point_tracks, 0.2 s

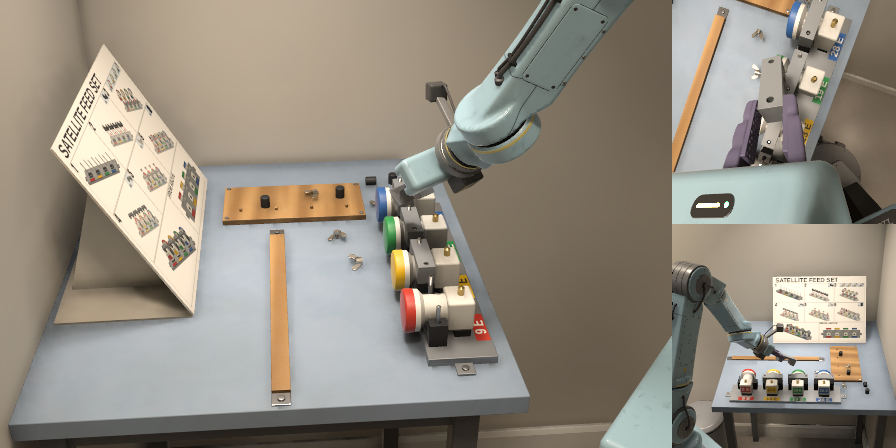R 129 -65 1160, -32 29 90, 83 -37 41, 23. Base. Camera 692, -1 -87 -49
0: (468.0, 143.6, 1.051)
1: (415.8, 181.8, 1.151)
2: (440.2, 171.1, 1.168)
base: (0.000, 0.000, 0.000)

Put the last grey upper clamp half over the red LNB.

0: (468.6, 181.8, 1.004)
1: (422.5, 201.9, 1.115)
2: (444.5, 194.6, 1.124)
